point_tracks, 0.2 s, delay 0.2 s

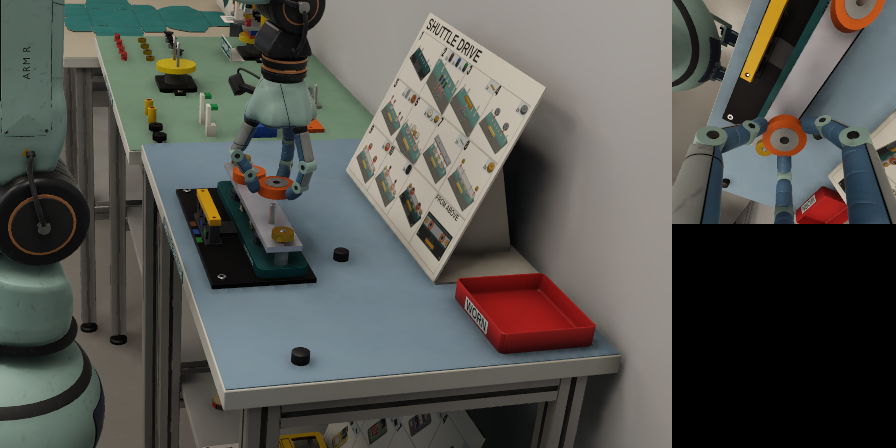R -82 -57 1416, -9 91 41, 96 -4 29, 43, tips 0 -29 146, 26 15 146, -26 16 146. Base. Camera 639, 8 -91 -40
0: (281.0, 97.2, 1.366)
1: (252.1, 182.0, 1.407)
2: (297.4, 180.9, 1.425)
3: (0.000, -0.029, 0.146)
4: (0.026, 0.015, 0.146)
5: (-0.026, 0.016, 0.146)
base: (0.000, 0.000, 0.000)

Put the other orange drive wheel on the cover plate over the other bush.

0: (280.9, 99.6, 1.366)
1: (257.5, 184.5, 1.408)
2: (292.3, 183.7, 1.422)
3: (0.000, -0.013, 0.140)
4: (0.007, 0.003, 0.138)
5: (-0.006, 0.004, 0.137)
